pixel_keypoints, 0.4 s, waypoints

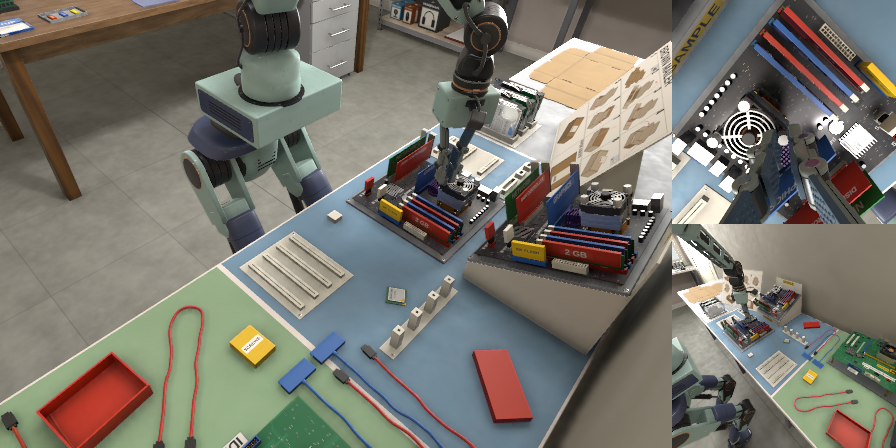R 221 -104 902, -5 73 69, -97 13 -21, 10. Base. Camera 630, 5 -73 -69

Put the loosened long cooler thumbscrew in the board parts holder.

R624340495612417497607423492 B500500500
